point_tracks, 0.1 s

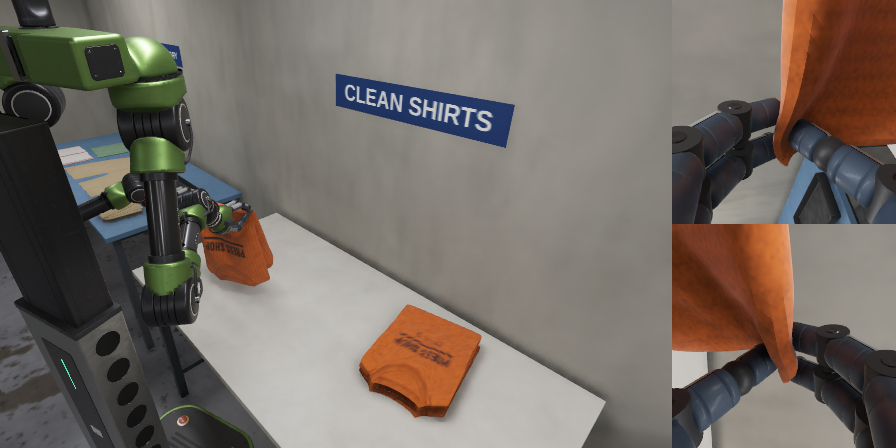R -300 -38 1333, 46 -22 86, 11 -95 -30, 2, tips 0 -11 144, 12 8 146, -12 7 148. L -509 -92 1433, 46 -22 86, -11 95 29, 2, tips 0 11 144, 12 -9 147, -12 -7 147. Base. Camera 1017, -1 -87 -50
0: (219.1, 219.3, 1.230)
1: (244.5, 214.8, 1.337)
2: (244.8, 208.5, 1.330)
3: (0.000, -0.011, 0.144)
4: (0.012, 0.008, 0.146)
5: (-0.012, 0.007, 0.148)
10: (164.7, 203.0, 1.329)
11: (192.4, 200.1, 1.436)
12: (192.4, 194.3, 1.429)
13: (0.000, 0.011, 0.144)
14: (0.012, -0.009, 0.147)
15: (-0.012, -0.007, 0.147)
base: (0.000, 0.000, 0.000)

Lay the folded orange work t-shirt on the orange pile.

0: (219.4, 219.5, 1.229)
1: (244.7, 214.7, 1.336)
2: (245.0, 208.9, 1.330)
3: (0.000, 0.013, 0.131)
4: (0.012, -0.012, 0.136)
5: (-0.012, -0.016, 0.135)
10: (164.7, 203.0, 1.329)
11: (192.4, 199.9, 1.435)
12: (192.4, 194.5, 1.429)
13: (0.000, -0.013, 0.131)
14: (0.012, 0.013, 0.135)
15: (-0.012, 0.014, 0.136)
base: (-0.011, -0.045, -0.009)
